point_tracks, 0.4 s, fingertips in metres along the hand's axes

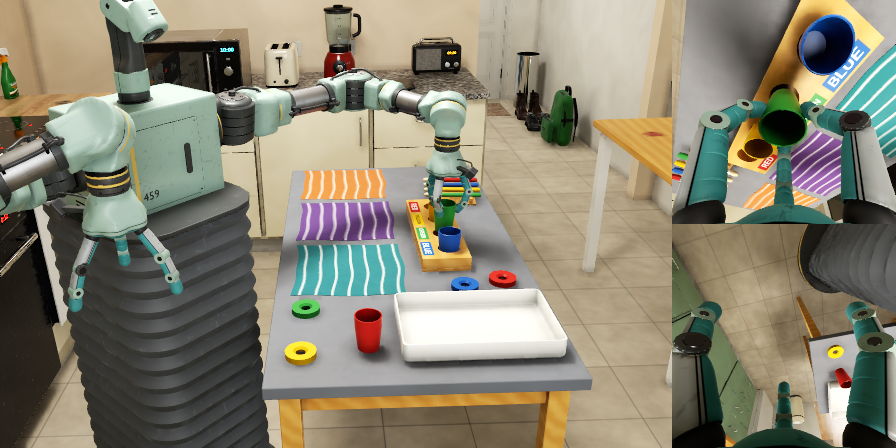R -319 87 1025, 3 91 41, 67 -32 67, 142, tips 0 -82 147, 71 41 147, -71 41 147. L 263 -40 1636, 3 91 42, -49 38 -79, 43, tips 0 29 146, 26 -15 146, -26 -15 146. Base. Camera 739, -3 -91 -41
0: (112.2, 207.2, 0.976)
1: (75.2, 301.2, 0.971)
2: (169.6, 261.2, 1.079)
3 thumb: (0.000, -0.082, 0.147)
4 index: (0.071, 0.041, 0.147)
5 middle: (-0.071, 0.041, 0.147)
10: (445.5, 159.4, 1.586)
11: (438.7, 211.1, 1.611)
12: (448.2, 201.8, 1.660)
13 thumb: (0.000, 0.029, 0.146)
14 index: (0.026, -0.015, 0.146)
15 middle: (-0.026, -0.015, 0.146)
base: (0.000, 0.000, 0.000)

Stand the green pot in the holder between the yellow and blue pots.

0: (112.3, 207.3, 0.976)
1: (75.3, 301.3, 0.971)
2: (169.7, 261.2, 1.079)
10: (444.9, 170.9, 1.598)
11: (439.4, 220.9, 1.628)
12: (446.6, 213.6, 1.666)
13 thumb: (0.000, 0.016, 0.142)
14 index: (0.010, -0.006, 0.140)
15 middle: (-0.009, -0.006, 0.139)
